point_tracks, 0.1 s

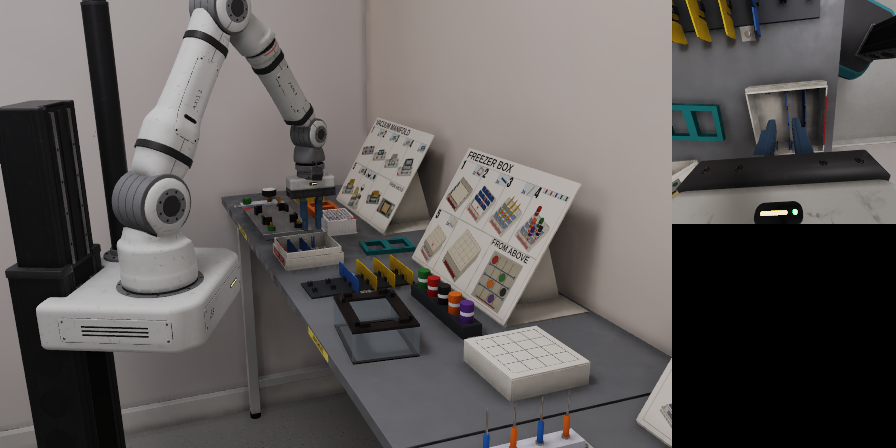R -59 1 1648, 2 96 29, -95 11 -29, 22. Base. Camera 1410, -3 -96 -28
0: (309.2, 175.1, 1.613)
1: (319.0, 222.4, 1.654)
2: (302.5, 224.3, 1.641)
base: (0.000, 0.000, 0.000)

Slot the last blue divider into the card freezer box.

0: (318.7, 180.1, 1.569)
1: (328.6, 228.6, 1.609)
2: (311.7, 230.5, 1.597)
